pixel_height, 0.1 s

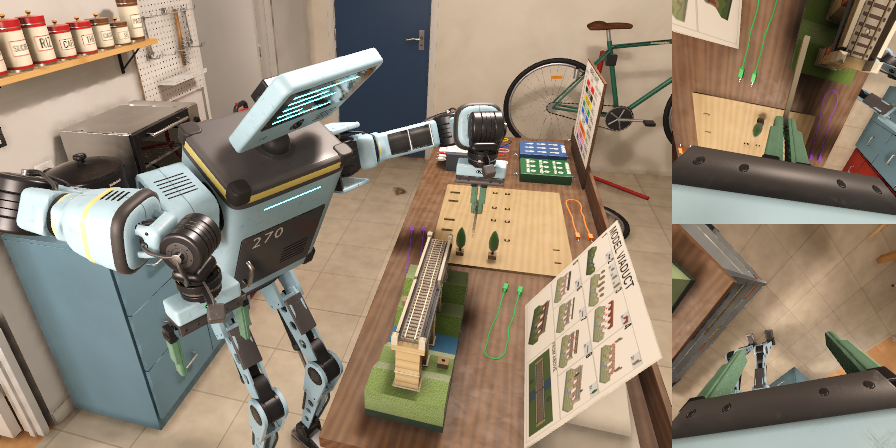R -232 573 625, 0 100 0, -74 0 -67, 110. L 324 568 1088, 0 100 0, -95 0 31, 5. Base. Camera 788, -2 48 88, 100 5 0

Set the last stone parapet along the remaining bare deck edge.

R213347216500500500500 L471214229500500500495 B500500500
